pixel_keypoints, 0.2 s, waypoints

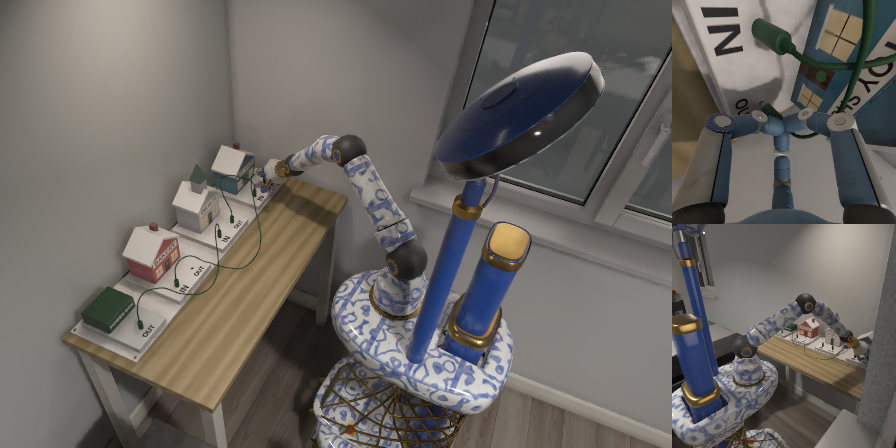R -269 -183 1917, -53 5 85, -33 -93 -15, 1, tips 0 -9 130, 8 1 133, -8 2 133. Base. Camera 1277, 9 -72 -68

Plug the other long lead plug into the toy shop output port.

R442421502429429502428426503t500506496i484494488m516494488 B500500500
